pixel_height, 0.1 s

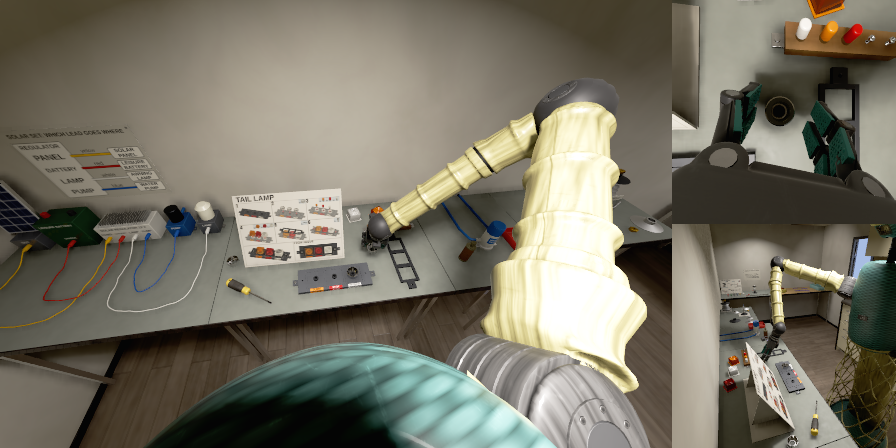R 161 738 606, 6 89 45, 99 0 -13, 66. Base. Head -22 46. Camera 806, 0 72 69, 100 0 0

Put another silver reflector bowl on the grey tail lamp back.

R372242057 B500500500 E500500
